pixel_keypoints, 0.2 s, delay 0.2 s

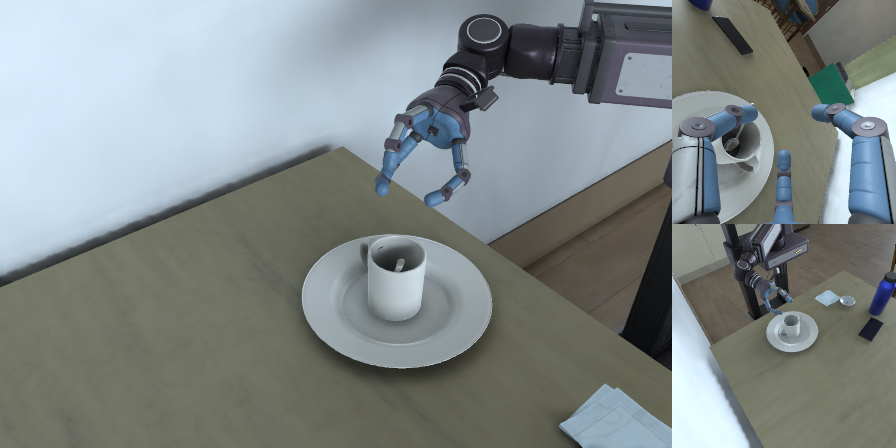R 85 -54 864, -49 79 -37, -87 -48 14, 69, tips 0 -41 145, 37 21 145, -37 22 145. Camera 702, -1 -78 -62

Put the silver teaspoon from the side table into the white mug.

R605329507597454506534404507t500499500i500500500m501500500
